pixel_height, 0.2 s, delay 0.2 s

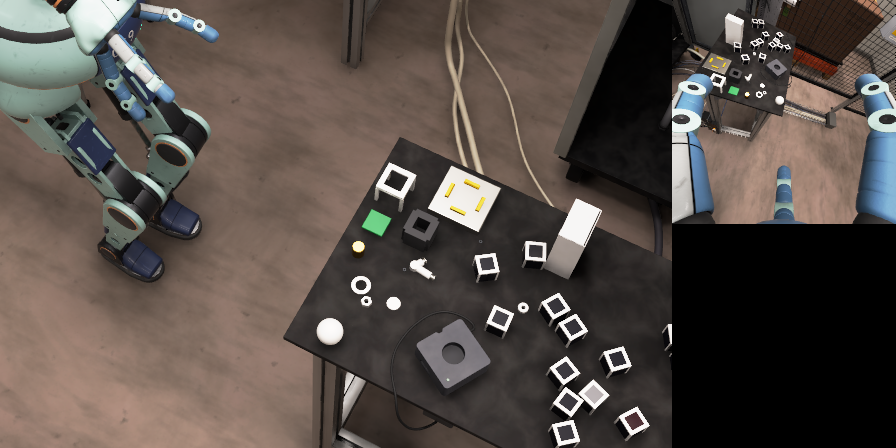R -188 1202 802, 73 51 -45, -57 8 -82, 142, tips 0 -82 147, 71 41 147, -71 41 147. Base. Camera 1594, 2 90 45, 100 -2 0

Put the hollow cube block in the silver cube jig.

R168079391500500500500 B518448500
